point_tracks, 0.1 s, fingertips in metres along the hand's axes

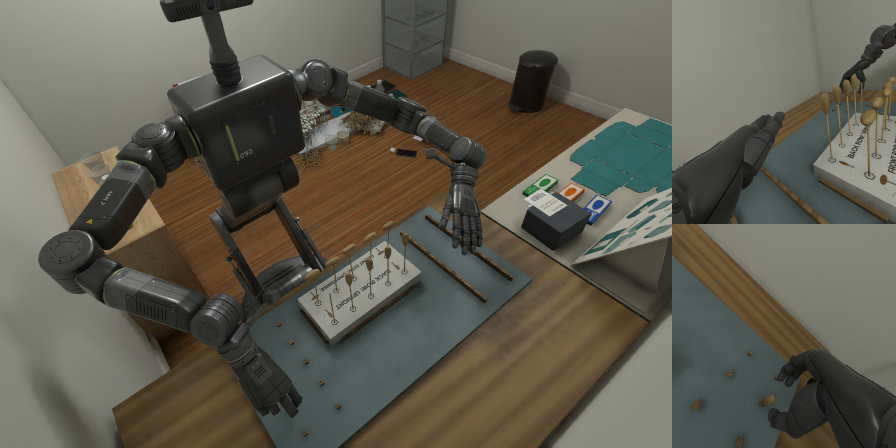R -106 342 784, 10 68 72, 70 47 -54, 40, tips 15 20 124, 24 74 125, 6 74 126, -10 40 66, -21 39 60. L 268 29 988, -33 86 39, -8 -44 89, 29, tips 56 -104 74, 27 -143 97, 4 -153 102, -18 -145 97, -40 -123 85. Base. Camera 878, -10 -68 -72
0: (268.4, 369.3, 0.697)
1: (272.6, 383.9, 0.800)
2: (291.3, 404.9, 0.768)
3 thumb: (0.015, 0.020, 0.124)
4 index: (0.024, 0.074, 0.125)
5 middle: (0.006, 0.074, 0.126)
6 ring: (-0.010, 0.040, 0.066)
7 little: (-0.021, 0.039, 0.060)
10: (463.2, 192.2, 0.941)
11: (438.1, 230.1, 1.010)
12: (444.4, 239.2, 0.966)
13 thumb: (0.056, -0.104, 0.074)
14 index: (0.027, -0.143, 0.097)
15 middle: (0.004, -0.153, 0.102)
16 ring: (-0.018, -0.145, 0.097)
17 little: (-0.040, -0.123, 0.085)
base: (0.000, 0.000, 0.000)

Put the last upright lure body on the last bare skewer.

0: (270.2, 374.1, 0.708)
1: (275.6, 389.6, 0.808)
2: (290.9, 406.8, 0.782)
3 thumb: (0.015, 0.025, 0.124)
4 index: (0.024, 0.069, 0.125)
5 middle: (0.006, 0.068, 0.126)
10: (463.2, 192.2, 0.941)
11: (438.1, 230.1, 1.010)
12: (444.3, 239.2, 0.966)
13 thumb: (0.056, -0.104, 0.075)
16 ring: (-0.018, -0.145, 0.098)
17 little: (-0.040, -0.123, 0.086)
